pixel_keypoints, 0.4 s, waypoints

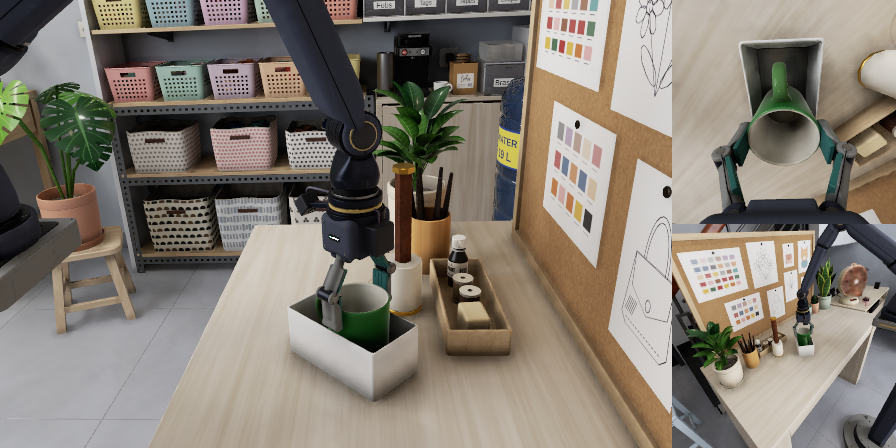R 28 107 699, 4 92 38, 72 -29 63, 77. Camera 454, -4 -92 -38

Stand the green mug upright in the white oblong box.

R520501503491656498549606508
